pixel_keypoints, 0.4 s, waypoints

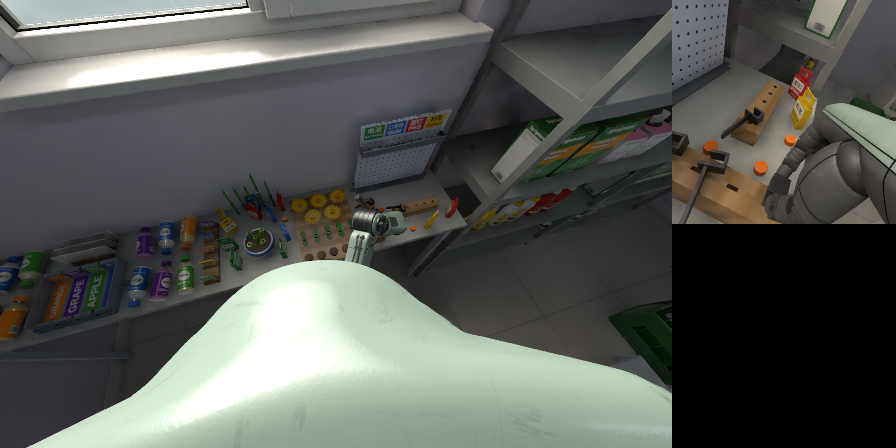R 189 11 878, -6 27 96, 97 -22 12, 9, tips 20 36 148, 21 75 150, 8 53 87, -13 48 77. Base. Camera 1679, 0 -50 -87

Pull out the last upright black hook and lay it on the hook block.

R557486483545501486549500484t500506499i501494499m500500495r500500495 B500500500
